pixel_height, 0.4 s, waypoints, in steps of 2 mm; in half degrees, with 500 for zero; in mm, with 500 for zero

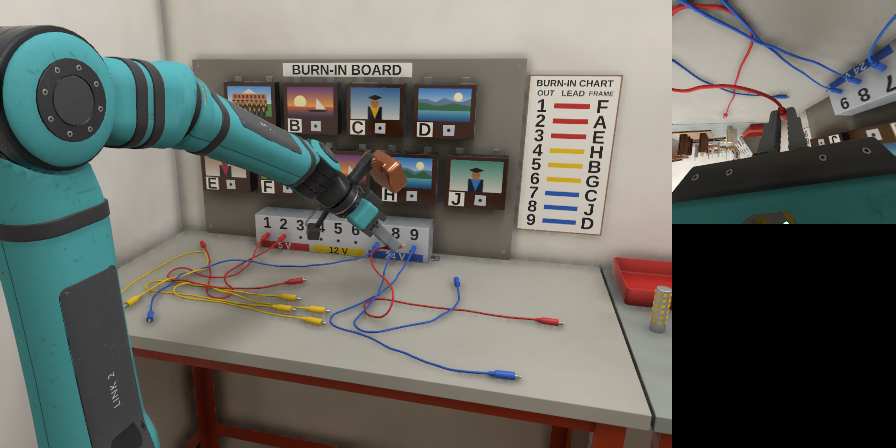R 102 370 1039, 66 70 25, -36 1 93, 11. Camera 1277, 0 30 95, 100 1 0

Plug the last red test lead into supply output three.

R328227454501437500489
